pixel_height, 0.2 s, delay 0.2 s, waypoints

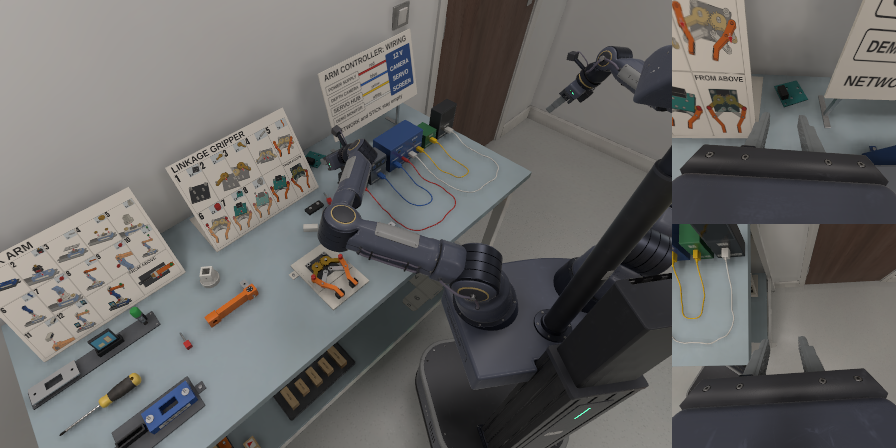R 693 817 1181, -33 88 34, 72 1 69, 41. L -76 892 1051, -48 59 65, 80 0 60, 40. Base. Camera 1007, -5 76 65, 100 6 0

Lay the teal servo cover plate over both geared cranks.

R554104190500501500500 L321157074504493503500 B500500500
